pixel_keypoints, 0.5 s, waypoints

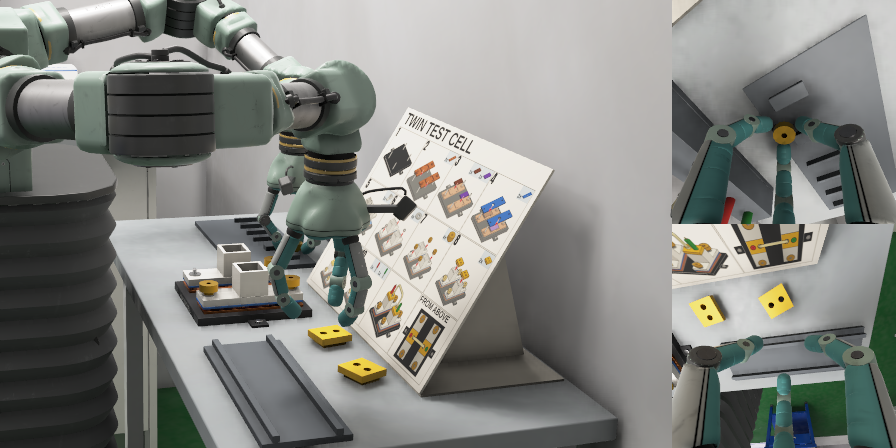R -12 94 1296, -4 96 27, -32 24 -91, 55, tips 0 -35 146, 31 17 147, -31 18 147. L -66 29 1807, -4 96 27, -93 6 -35, 31, tips 0 24 147, 20 -12 146, -20 -12 146. Base. Camera 535, 4 -96 -27

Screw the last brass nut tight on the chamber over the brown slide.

R492470500500603501476635498t500500500i500500500m500500500 L460418500450526502466524498t500492498i493504498m506504498 B500500500
